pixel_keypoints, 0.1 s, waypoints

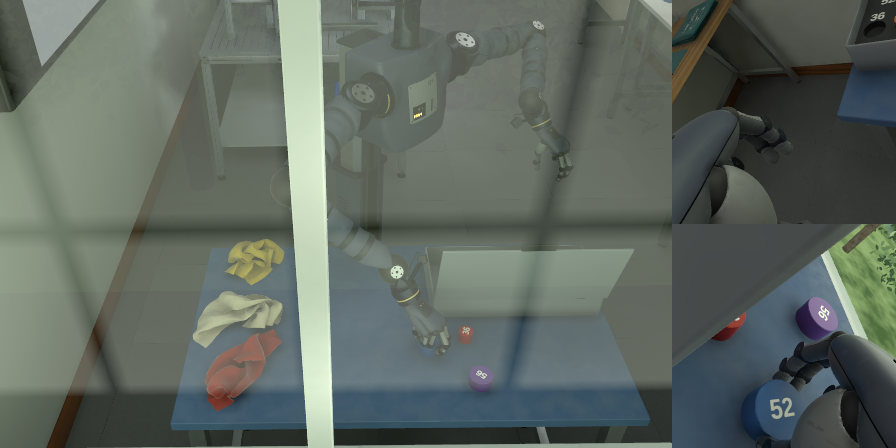R 230 293 1671, 1 80 61, 78 37 -50, 45, tips 15 16 124, 24 76 125, 6 76 125, -10 40 61, -21 39 55. L 640 -158 2030, 2 80 60, -72 -41 56, 60, tips 15 -9 124, 24 -84 125, 7 -85 125, -10 -40 66, -21 -39 60. Base. Camera 1272, -2 -80 -60

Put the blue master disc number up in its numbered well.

R595622500583668498601682502t502522495i499488498m500489497r500500498l500500499 L717368500699413499721427501t500500500i500500500m500500500r500500500l500500500 B500500500
